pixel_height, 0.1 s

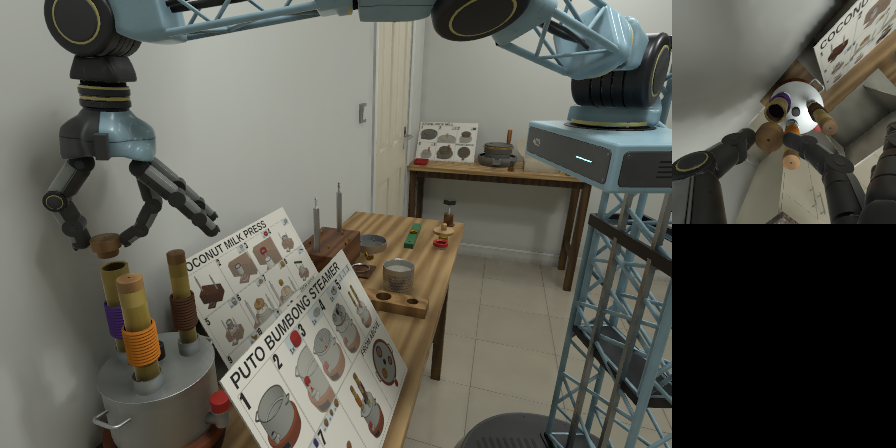R -315 212 562, -9 100 1, 95 8 31, 34, tips 0 -50 176, 30 126 156, 0 8 175, -30 126 156. Base. Camera 605, 0 34 94, 100 1 0

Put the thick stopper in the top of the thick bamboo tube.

R119232393499500500485t500507499i500500500m500492497r500500500 B500500500
